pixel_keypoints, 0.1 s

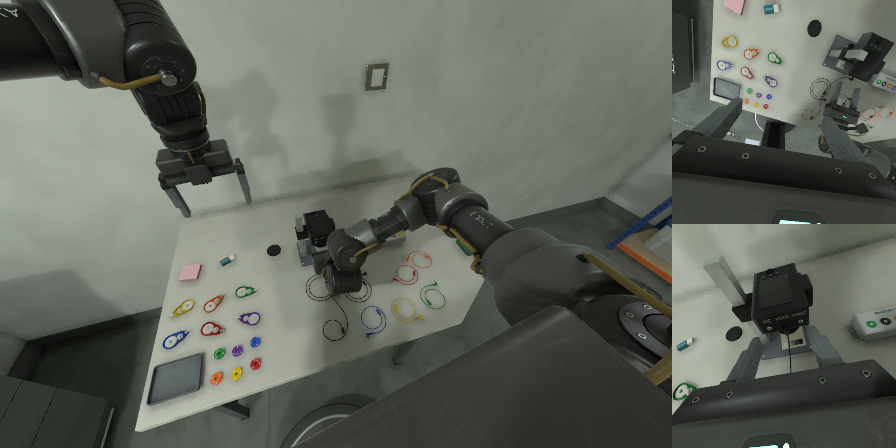R -35 75 755, -25 -27 93, 96 -20 21, 63. L -246 -44 487, 0 70 72, 92 -28 27, 110. Camera 728, 0 -70 -72

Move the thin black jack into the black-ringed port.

R497554521482532523495529511 L356388500
